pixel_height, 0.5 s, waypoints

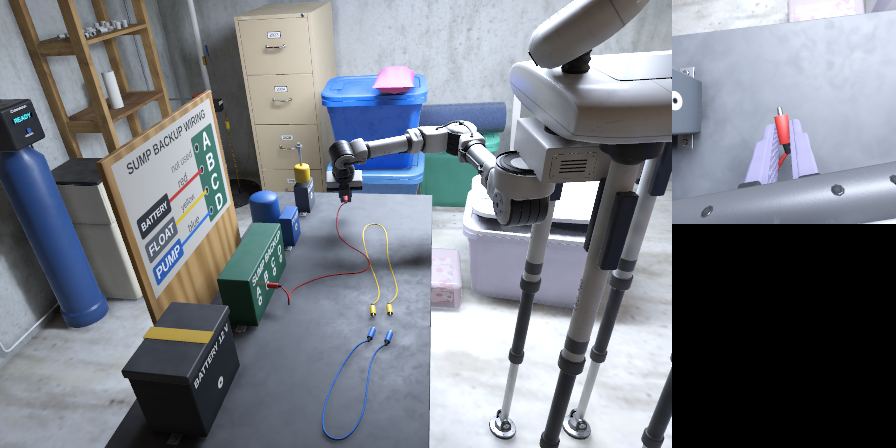R -16 711 1367, 1 88 48, 100 0 -2, 13. Base. Camera 776, -3 51 86, 100 7 0

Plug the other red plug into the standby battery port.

R330225083500465500488 B500500500
